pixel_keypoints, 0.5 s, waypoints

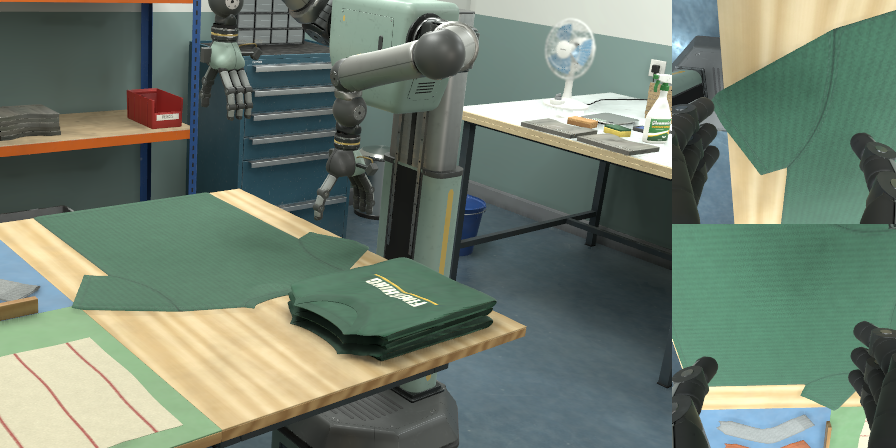R -256 -266 1990, -8 94 32, 66 29 -69, 115, tips 0 -67 146, 23 65 147, 0 65 147, -23 65 147. L 13 -35 2045, -7 94 32, -77 15 -62, 115, tips 0 68 145, 23 -65 147, 0 -65 147, -23 -65 147. Base. Camera 733, 8 -94 -32

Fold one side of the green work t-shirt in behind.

R385255539367326529399338549t500513500i500480499m500480499r500480499 L510406505488485510521476500t500486500i500520500m500520500r500520500 B500500500
